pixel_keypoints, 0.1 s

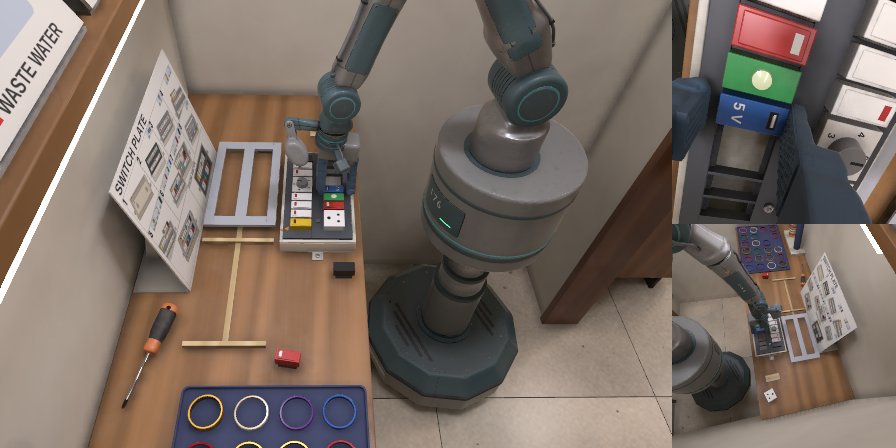R -28 -85 1149, -13 64 75, -99 -7 -12, 52. Base. Camera 1731, 4 -65 -76

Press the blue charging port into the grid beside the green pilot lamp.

R493381496 B500500500
